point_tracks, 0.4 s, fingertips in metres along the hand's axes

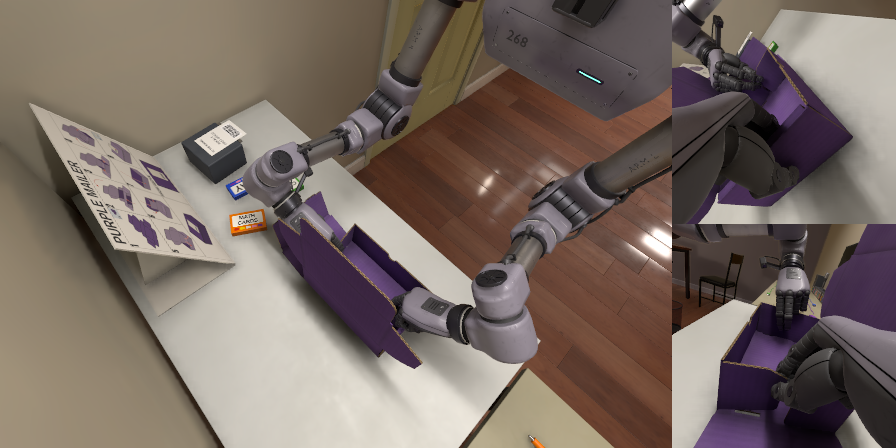R 0 54 777, 42 51 75, 51 56 -66, 0, tips 15 40 124, 21 53 125, 5 54 125, -12 43 56, -28 40 50. L 147 200 710, -28 59 76, 66 69 -29, 14, tips 15 -32 124, 22 -61 124, 5 -62 124, -12 -43 52, -28 -40 51. Base. Camera 746, 4 -52 -85
0: (309.8, 219.9, 0.686)
1: (332.9, 244.5, 0.783)
2: (337.4, 249.8, 0.770)
3 thumb: (0.015, 0.040, 0.124)
4 index: (0.021, 0.053, 0.125)
5 middle: (0.005, 0.054, 0.125)
6 ring: (-0.012, 0.043, 0.056)
7 little: (-0.028, 0.040, 0.050)
10: (435.3, 295.1, 0.619)
11: (412.3, 326.5, 0.705)
12: (400.4, 313.8, 0.715)
13 thumb: (0.015, -0.032, 0.124)
14 index: (0.022, -0.061, 0.124)
15 middle: (0.005, -0.062, 0.124)
16 ring: (-0.012, -0.043, 0.052)
17 little: (-0.028, -0.040, 0.051)
base: (0.000, 0.000, 0.000)

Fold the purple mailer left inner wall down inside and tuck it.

0: (310.4, 221.1, 0.691)
1: (333.9, 244.7, 0.788)
2: (338.4, 250.1, 0.775)
3 thumb: (0.015, 0.049, 0.121)
4 index: (0.021, 0.046, 0.123)
5 middle: (0.005, 0.048, 0.122)
7 little: (-0.027, 0.039, 0.051)
10: (432.8, 299.3, 0.630)
11: (410.8, 327.3, 0.720)
12: (401.0, 316.8, 0.728)
13 thumb: (0.015, -0.037, 0.123)
16 ring: (-0.012, -0.045, 0.057)
17 little: (-0.027, -0.040, 0.052)
